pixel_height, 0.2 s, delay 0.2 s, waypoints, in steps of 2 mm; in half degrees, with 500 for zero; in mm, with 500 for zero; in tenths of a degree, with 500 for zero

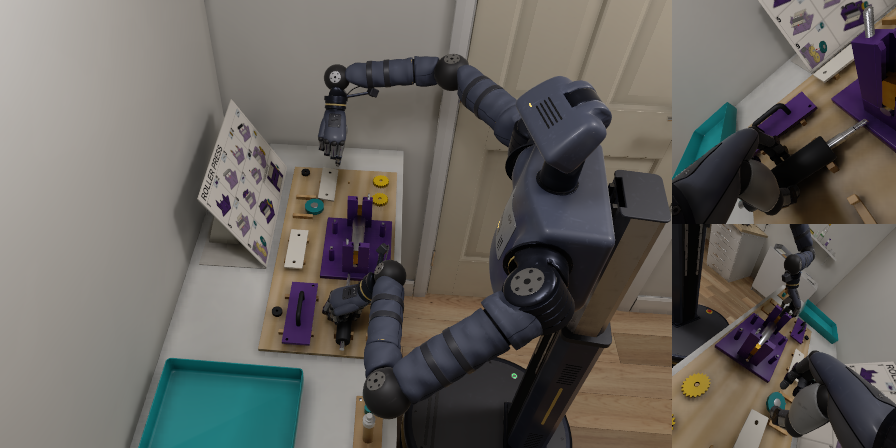R 3 1162 1338, 0 100 0, -10 0 -100, 14, tips 15 26 124, 15 68 126, 6 43 74, -10 40 66, -21 39 60. L 15 1304 893, 0 100 0, 100 0 -9, 30, tips 15 -22 124, 24 -68 126, 6 -68 126, -10 -40 66, -21 -39 59. Base. Camera 2147, 0 73 68, 100 0 0

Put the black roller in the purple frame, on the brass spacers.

R338156493500500500501t500500500i500500500m500500499r500500500l500500500 L344306439500502501484t503463486i498519494m499519492r500500496l501500497 B500500499
